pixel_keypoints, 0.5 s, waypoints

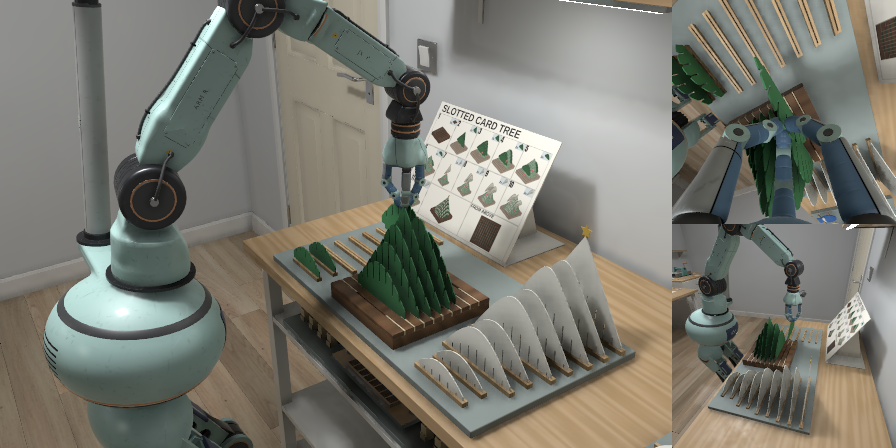R 144 -47 1505, 2 90 43, 87 20 -45, 0, tips 0 -8 146, 8 5 147, -6 3 146. Base. Camera 797, -5 -90 -43

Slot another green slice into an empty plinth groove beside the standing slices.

R598415448589497450600501448t500507496i488492493m510496495 B500500500
